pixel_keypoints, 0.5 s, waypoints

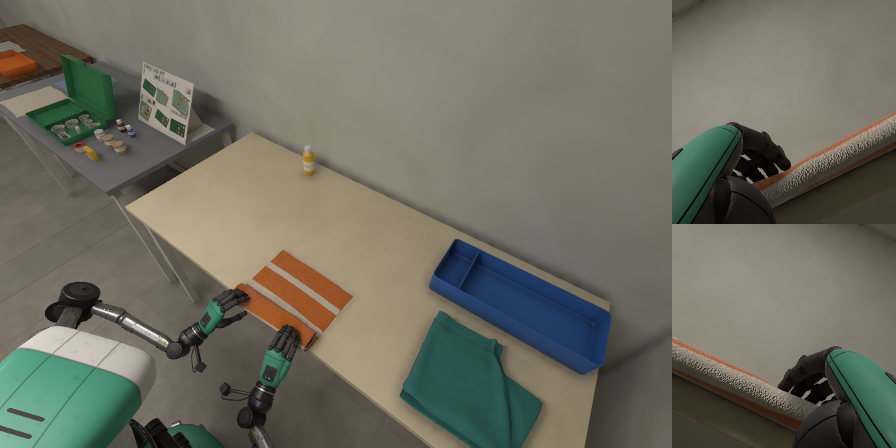R -153 342 982, 30 -41 86, 23 -84 -48, 55, tips 15 14 124, 21 82 125, 4 84 125, -13 82 122, -27 83 109. L -296 266 1049, 74 -16 66, -24 85 47, 52, tips 15 -14 124, 21 -81 125, 4 -82 125, -13 -82 122, -27 -84 110. Base. Camera 1761, 1 -68 -74

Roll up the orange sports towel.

R429713497448674493451655499t500507500i500490500m500490500r500491500l500493500 L371639499407628495409609500t500493500i500508500m500508500r500508500l500507500
